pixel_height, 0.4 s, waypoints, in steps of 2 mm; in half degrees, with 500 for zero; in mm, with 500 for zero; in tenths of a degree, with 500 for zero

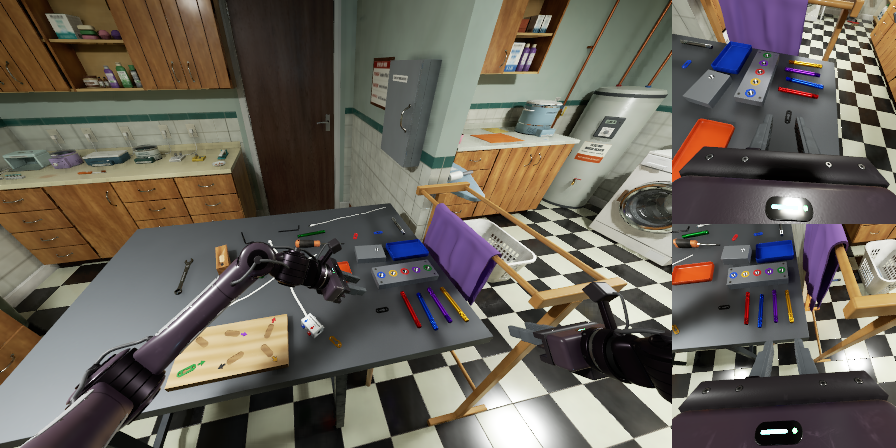R 386 445 248, -12 74 66, 98 0 18, 30. L 59 491 401, 76 60 26, 32 1 -95, 32. Base. Camera 1475, 0 58 81, 100 0 0

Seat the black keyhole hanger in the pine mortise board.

R523329515500500500500 L380300450494515521500 B500500500
